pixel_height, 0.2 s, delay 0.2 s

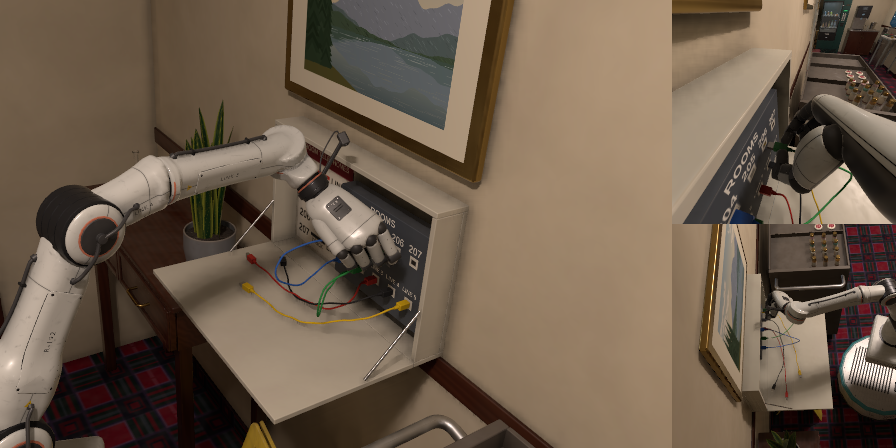R 141 640 1151, 47 83 29, 53 0 -85, 2, tips 25 49 154, 27 80 157, 9 64 89, -14 62 78, -31 60 71. Base. Camera 821, 3 44 90, 100 -7 0

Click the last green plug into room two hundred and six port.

R385257182500500500499t501508497i501492496m500500500r499500499l500500500 B500500500
